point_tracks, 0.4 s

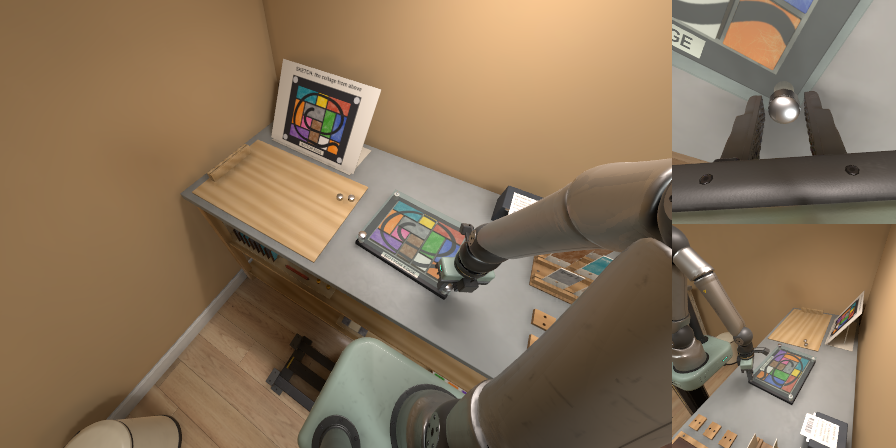R 296 164 657, 0 57 82, 100 3 -3, 31. Base. Camera 690, 0 -57 -82
0: (467.3, 265.6, 0.559)
1: (437.8, 284.8, 0.658)
2: (457.6, 285.6, 0.657)
base: (0.000, 0.000, 0.000)

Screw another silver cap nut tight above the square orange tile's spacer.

0: (467.5, 265.6, 0.559)
1: (443.7, 292.7, 0.646)
2: (451.7, 277.9, 0.669)
